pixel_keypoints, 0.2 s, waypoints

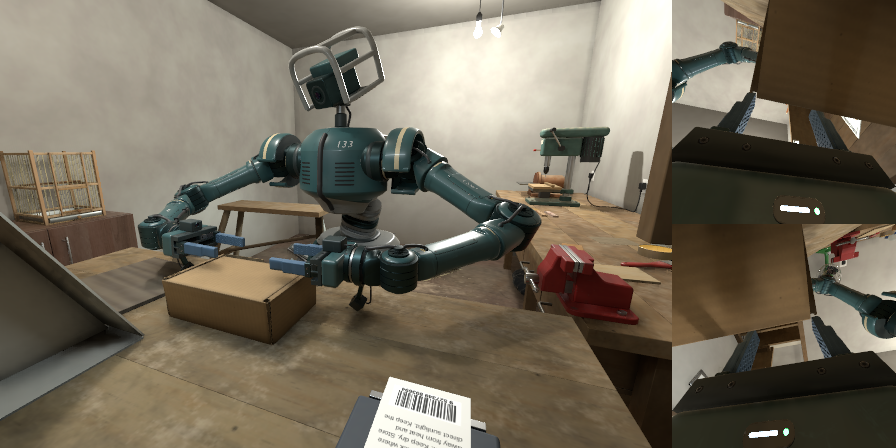R -231 48 654, 93 12 -35, 37 -19 91, 74. L -90 61 590, -93 -8 37, -37 24 -90, 76. Base. Camera 298, -1 -97 -23

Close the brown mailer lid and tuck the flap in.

R335498486365522502393511498 L515552469440555460463524455 B500500500
